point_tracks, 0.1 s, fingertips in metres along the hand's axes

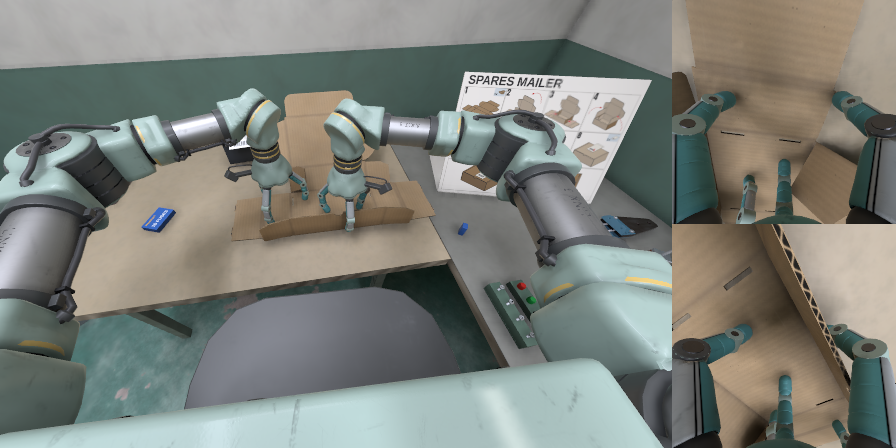R 25 -28 612, 0 65 76, -79 47 -40, 80, tips 0 -48 146, 40 23 146, -43 27 145. L -153 -61 630, 0 61 79, -75 -52 40, 119, tips 0 67 147, 58 -34 147, -59 -33 147. Base. Head -6 52. Camera 482, 0 -62 -79
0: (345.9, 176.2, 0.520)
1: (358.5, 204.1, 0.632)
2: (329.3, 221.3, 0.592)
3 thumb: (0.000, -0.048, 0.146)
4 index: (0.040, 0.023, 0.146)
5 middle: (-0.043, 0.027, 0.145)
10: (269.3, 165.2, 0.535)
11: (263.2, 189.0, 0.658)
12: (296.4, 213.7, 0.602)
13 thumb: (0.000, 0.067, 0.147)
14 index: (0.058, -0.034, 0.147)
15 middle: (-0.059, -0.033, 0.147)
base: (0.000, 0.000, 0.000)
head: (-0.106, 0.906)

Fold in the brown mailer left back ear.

0: (345.9, 180.1, 0.532)
1: (356.7, 208.9, 0.639)
2: (332.3, 223.5, 0.604)
3 thumb: (0.000, -0.046, 0.146)
4 index: (0.036, 0.021, 0.146)
5 middle: (-0.039, 0.023, 0.146)
10: (253.3, 170.4, 0.526)
11: (250.2, 193.7, 0.649)
12: (282.7, 219.0, 0.593)
14 index: (0.058, -0.033, 0.146)
15 middle: (-0.058, -0.033, 0.147)
